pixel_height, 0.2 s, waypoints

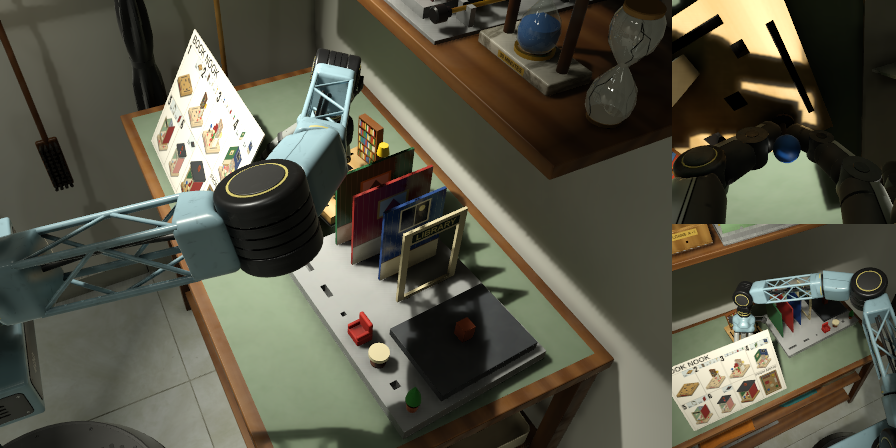R -37 910 1062, -14 97 19, -98 -12 -13, 2, tips 0 -14 176, 30 111 167, 0 12 178, -30 110 168. Base. Camera 973, 0 71 70, 100 0 0

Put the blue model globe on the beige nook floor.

R317167061500500500498t500503498i500500500m500494497 B500500500
